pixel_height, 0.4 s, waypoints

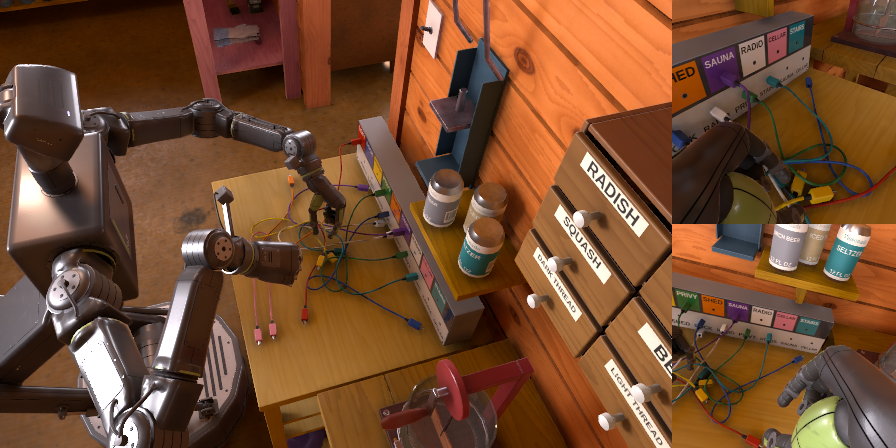R -97 872 594, -2 93 38, 100 0 5, 12, tips 15 28 124, 15 66 125, 7 44 74, -10 40 66, -22 40 59. L -21 1057 816, -18 81 -56, -95 0 30, 12, tips 15 -28 124, 15 -66 125, 7 -43 74, -10 -40 66, -21 -39 59. Base. Camera 1125, 1 78 62, 100 -1 0

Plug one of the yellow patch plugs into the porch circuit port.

R281263253t499500500i500500500m500500499r500500500l500500500 L318244043500502500499t500500500i500500500m500500500r500500500l500500500 B500500500
